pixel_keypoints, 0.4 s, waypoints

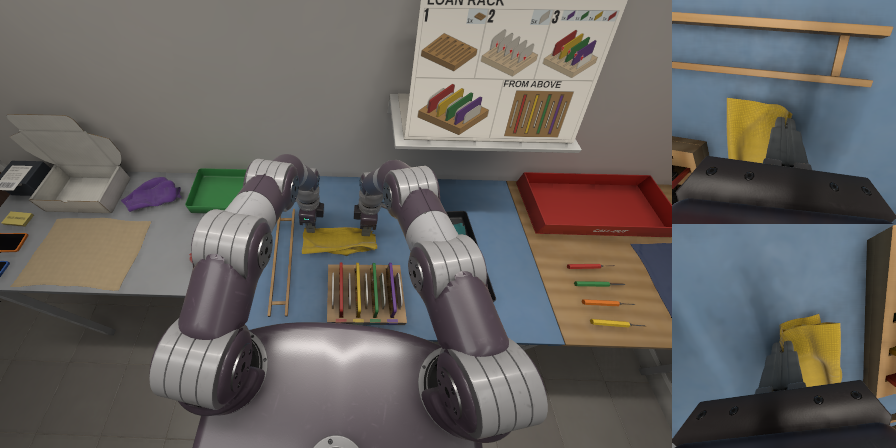R 101 25 995, -1 61 79, -8 79 -61, 3. L -84 14 999, -1 62 79, 8 -78 62, 2. Base. Head 5 57. Camera 1678, 0 -54 -84

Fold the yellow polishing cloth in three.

R533473479529504480529510486 L471467478474500480474504486 B500500500 E501500
